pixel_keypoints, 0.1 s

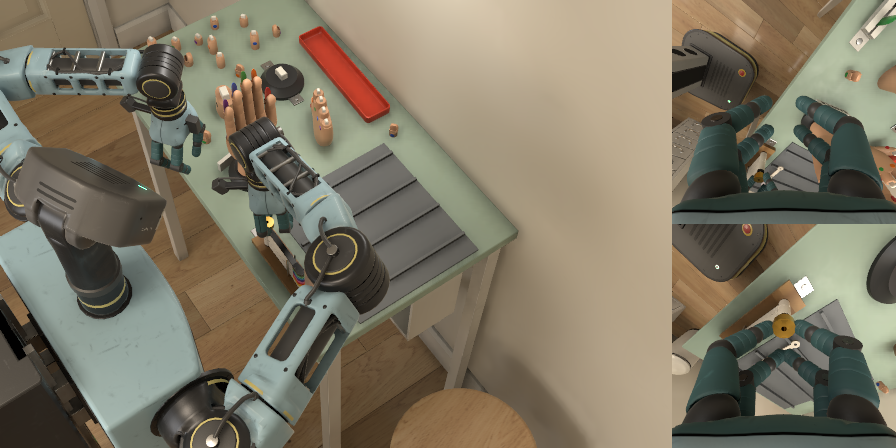R -100 -4 1611, 9 53 84, 2 -85 53, 17, tips 18 -16 130, 19 17 131, -19 5 130, -19 -5 130. L -272 -119 1643, 1 53 85, 35 -80 49, 23, tips 19 20 131, 19 -20 131, -19 -20 131, -19 19 131. Base. Camera 2227, -1 -53 -85

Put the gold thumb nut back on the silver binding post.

R430439498434509500443497493t500521490i500467480m500471479r500529479 L335334500t500500500i500500500m500501500r500500500 B500500500
